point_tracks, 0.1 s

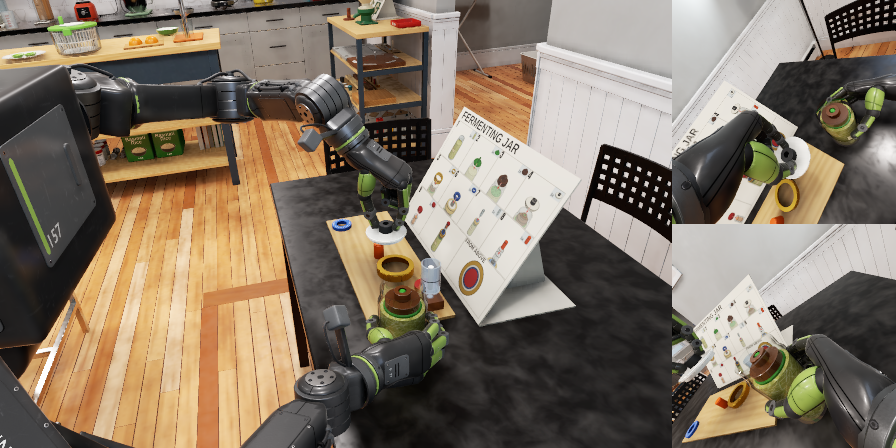R 103 152 767, 8 -25 97, 100 -2 -9, 70, tips 15 5 124, 21 90 125, 4 90 125, -13 91 121, -28 87 109. L 84 -3 811, 7 87 49, -94 -11 32, 10, tips 15 -28 125, 15 -62 125, 7 -44 65, -10 -42 58, -22 -41 53. Base. Camera 610, -7 -87 -50
0: (405.3, 359.6, 0.651)
1: (372.1, 320.2, 0.771)
2: (430.3, 320.0, 0.763)
3: (0.015, 0.005, 0.124)
4: (0.021, 0.090, 0.125)
5: (0.004, 0.090, 0.125)
6: (-0.013, 0.091, 0.121)
7: (-0.028, 0.087, 0.109)
10: (384.2, 153.4, 0.752)
11: (376.7, 220.3, 0.816)
12: (394.2, 222.3, 0.807)
13: (0.015, -0.028, 0.125)
14: (0.015, -0.062, 0.125)
15: (0.007, -0.044, 0.065)
16: (-0.010, -0.042, 0.058)
17: (-0.022, -0.041, 0.053)
base: (0.000, 0.000, 0.000)

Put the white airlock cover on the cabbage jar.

0: (405.3, 359.7, 0.651)
1: (376.9, 320.1, 0.770)
2: (425.4, 320.1, 0.763)
3: (0.016, 0.018, 0.124)
4: (0.020, 0.085, 0.126)
5: (0.004, 0.085, 0.125)
6: (-0.013, 0.089, 0.121)
7: (-0.028, 0.088, 0.109)
10: (391.1, 160.0, 0.705)
11: (385.9, 230.9, 0.767)
12: (398.3, 232.6, 0.760)
13: (0.015, -0.035, 0.123)
14: (0.016, -0.056, 0.124)
16: (-0.010, -0.043, 0.058)
17: (-0.021, -0.041, 0.053)
